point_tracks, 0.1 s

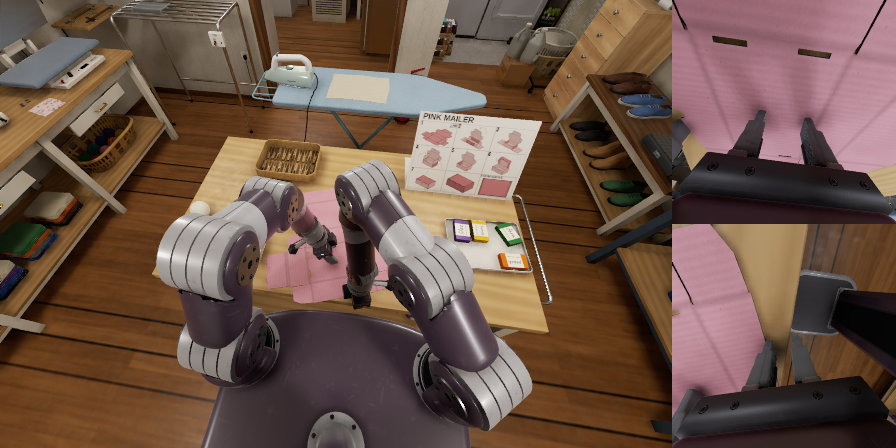R 66 244 837, 1 58 81, 17 80 -57, 24. L -12 103 921, 34 47 81, -12 -84 53, 50. Base. Camera 849, 0 -54 -84
0: (358.3, 285.2, 0.739)
1: (354.4, 293.2, 0.850)
2: (357.4, 306.7, 0.824)
10: (317.8, 238.0, 0.823)
11: (330.3, 243.8, 0.940)
12: (332.7, 261.7, 0.902)
base: (0.000, 0.000, 0.000)

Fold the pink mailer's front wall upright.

0: (357.9, 283.1, 0.742)
1: (353.8, 290.9, 0.853)
2: (356.8, 304.6, 0.828)
10: (318.4, 239.7, 0.829)
11: (330.8, 245.3, 0.945)
12: (333.1, 263.2, 0.907)
